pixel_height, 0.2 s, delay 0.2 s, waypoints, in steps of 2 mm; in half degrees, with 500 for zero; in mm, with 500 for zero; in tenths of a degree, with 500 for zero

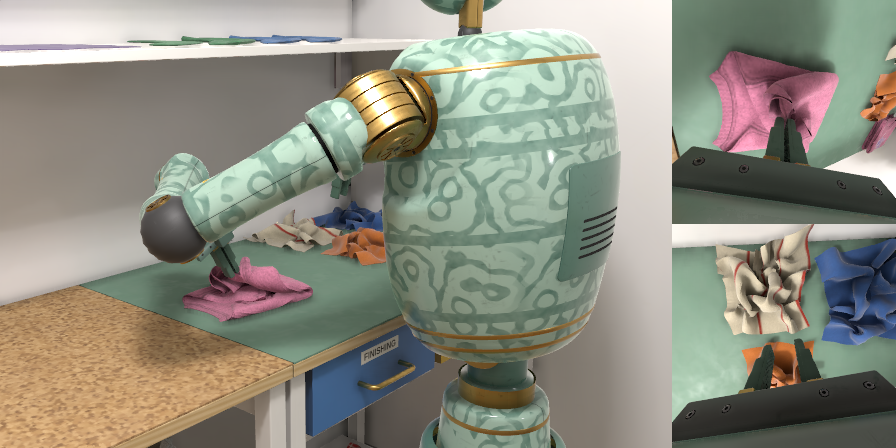R 9 389 1875, -18 98 11, 48 -1 88, 30. L -195 443 1432, 32 87 37, 60 -49 63, 3. Base. Camera 1312, 0 24 97, 100 0 0

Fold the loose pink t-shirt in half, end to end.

R338191461 L225275428500500500502 B500500500
